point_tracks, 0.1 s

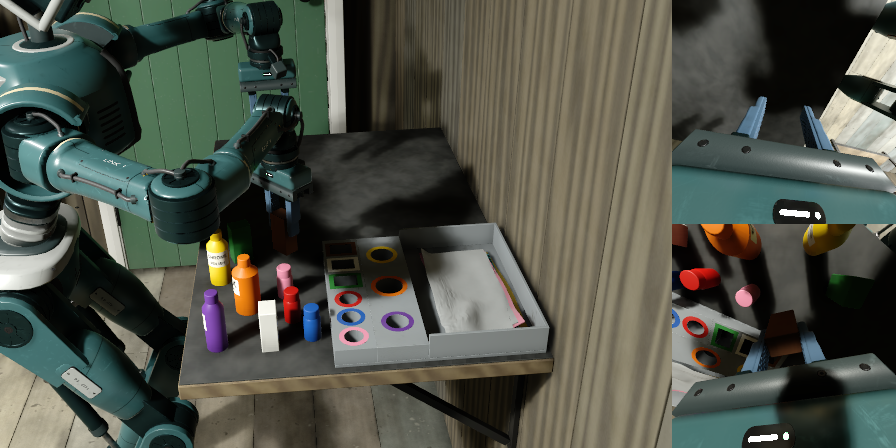R -92 0 1371, 3 86 51, -71 -34 62, 38. L -133 -210 1581, 3 87 50, -99 10 -11, 49. Base. Camera 1608, -3 -87 -50
0: (278.6, 161.7, 1.310)
1: (294.1, 228.7, 1.353)
2: (272.2, 217.6, 1.388)
10: (265.2, 62.6, 1.521)
11: (253.0, 121.3, 1.577)
12: (286.7, 118.3, 1.584)
base: (0.000, 0.000, 0.000)

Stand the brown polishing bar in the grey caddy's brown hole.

0: (290.0, 160.1, 1.314)
1: (306.3, 225.3, 1.361)
2: (282.6, 217.4, 1.388)
10: (265.3, 62.7, 1.521)
11: (253.1, 121.3, 1.577)
12: (286.8, 118.4, 1.584)
